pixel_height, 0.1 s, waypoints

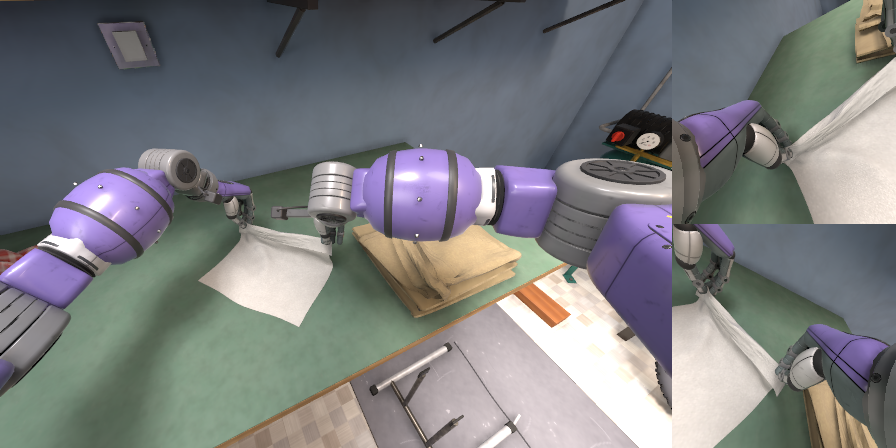R -20 412 402, -1 100 -2, -1 2 100, 0, tips 15 49 121, 21 54 126, 3 54 126, -13 48 122. L -224 433 483, 0 100 -2, -43 -2 -90, 0, tips 17 -44 123, 22 -58 126, 4 -58 125, -12 -53 121. Base. Head -5 42. Camera 497, 0 67 74, 100 0 0

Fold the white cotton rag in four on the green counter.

R323242090502500499500t503515492i499485493m501491495r500500500 L240223067499500500501t501481492i498517493m501506497r500500500 B500500500 E497500
